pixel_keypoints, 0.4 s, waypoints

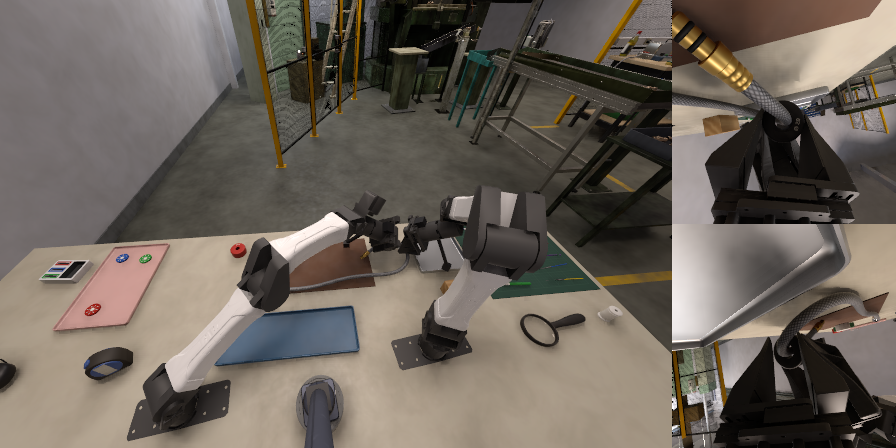R 226 81 779, -72 22 66, -44 59 -68, 34. L 178 62 783, 78 31 54, 9 -92 39, 50. Camera 1468, 0 -71 -71

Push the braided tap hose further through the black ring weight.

R609519467574519475570535476 L526514509550517508550542514
